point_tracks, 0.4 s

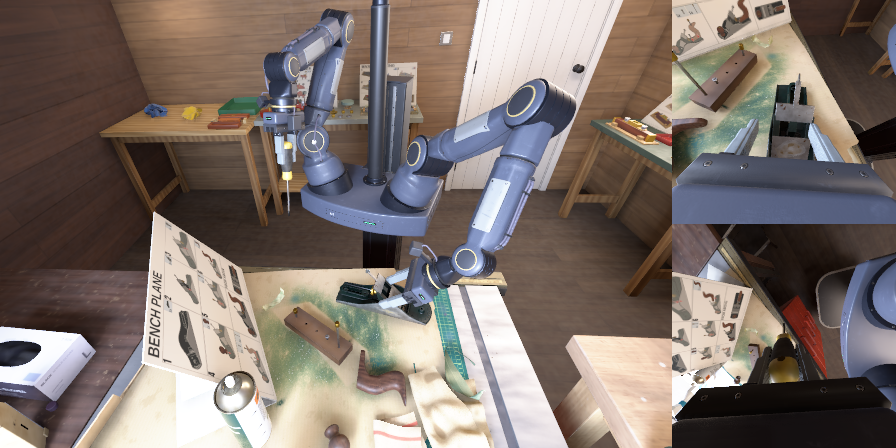R -135 -180 848, -1 93 38, 57 -31 76, 32. L 131 167 768, -67 41 62, 34 -57 75, 72. Base. Camera 670, -5 -80 -59
0: (283.2, 111.0, 0.802)
1: (279.0, 158.9, 0.828)
2: (292.1, 156.1, 0.868)
10: (429.4, 275.5, 0.693)
11: (391.5, 277.2, 0.802)
12: (383.6, 304.3, 0.733)
base: (0.000, 0.000, 0.000)

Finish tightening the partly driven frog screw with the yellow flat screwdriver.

0: (295.3, 115.1, 0.758)
1: (300.6, 164.3, 0.800)
2: (303.0, 162.3, 0.818)
10: (445.4, 276.1, 0.683)
11: (402.2, 281.8, 0.775)
12: (398.3, 297.2, 0.737)
